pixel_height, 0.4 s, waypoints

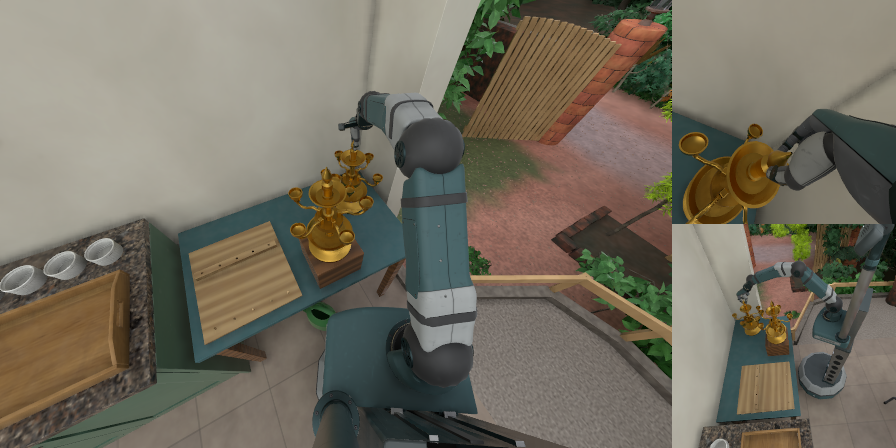R 71 546 741, 0 100 0, -13 0 99, 12, tips 15 28 124, 15 64 125, 6 45 70. Base. Head 3 56. Camera 895, 0 83 56, 100 0 0

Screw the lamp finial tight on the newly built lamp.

R353143349500500500507t494497499i505504500m500500500 B500500500
